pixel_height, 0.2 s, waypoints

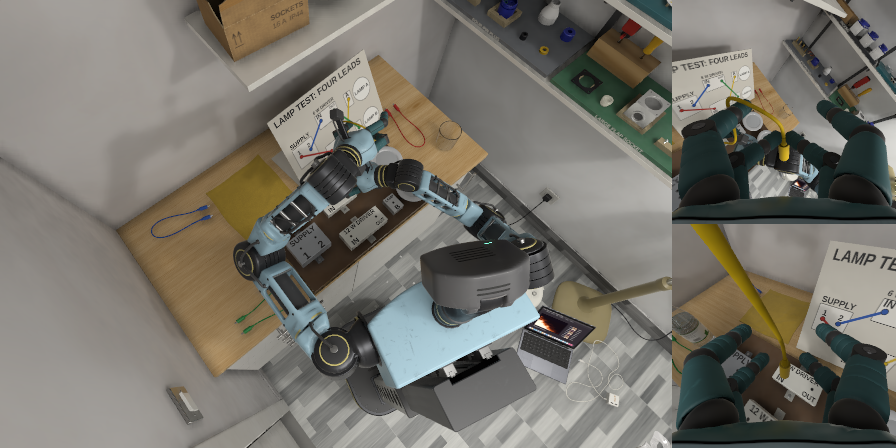R 7 1003 526, -83 50 25, 30 3 95, 66, tips 19 -41 131, 19 41 131, -19 26 131, -19 -25 131. L 72 716 492, 35 47 81, 86 -51 -8, 66, tips 19 42 131, 19 -41 131, -19 -9 126, -19 9 126. Base. Camera 1260, 0 94 35, 100 0 0

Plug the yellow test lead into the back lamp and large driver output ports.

R338175265500500500499t500500500i500500500m500500500r500500500 L368128545500500500501t500500500i500500500m500513493r500487493 B500500500
